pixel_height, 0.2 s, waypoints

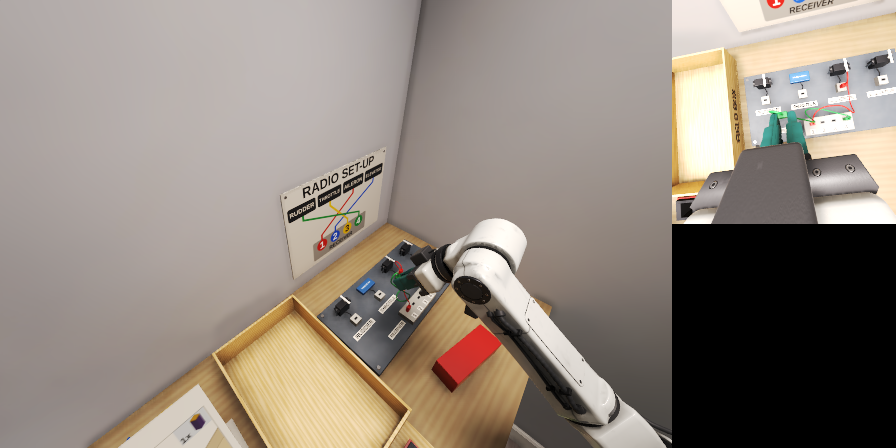R 153 455 372, -40 83 39, 69 0 72, 12. Base. Head -45 38. Camera 654, 0 61 79, 100 0 0

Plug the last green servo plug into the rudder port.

R401282196500500500488 B500500500 E501500
